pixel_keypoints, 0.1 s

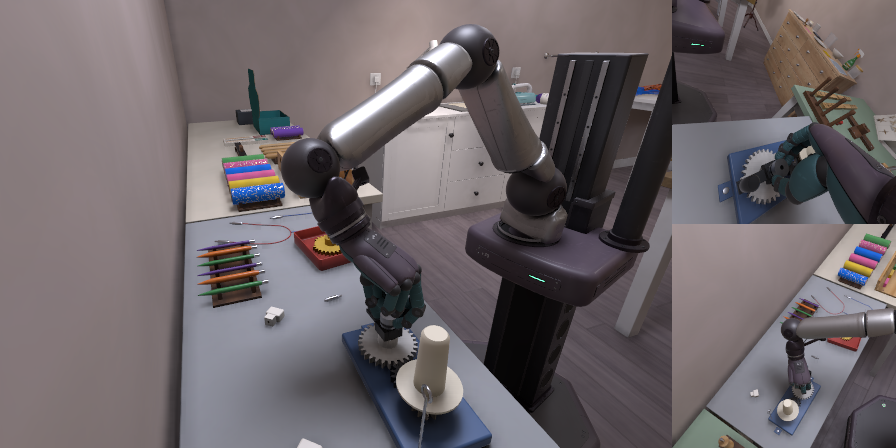R 77 129 540, 1 90 44, 89 19 -41, 19, tips 14 29 124, 24 62 125, 6 63 125, -10 40 59, -21 40 53. Camera 435, -1 -90 -43

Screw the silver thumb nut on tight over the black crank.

R557522502548625502557638497t504518495i499491497m500491496r500501498l500501499
